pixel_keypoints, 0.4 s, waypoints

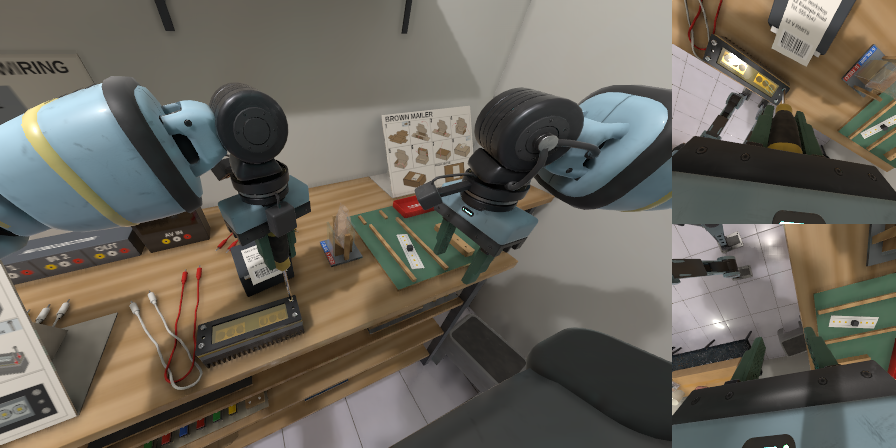R 196 61 369, 0 78 63, -35 -59 73, 55. L -93 52 374, 1 78 63, 73 -43 52, 29. Base. Head -21 39. Camera 471, 0 -77 -63

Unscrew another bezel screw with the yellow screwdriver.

R648462501 L427455497443541485442554512 B500500500
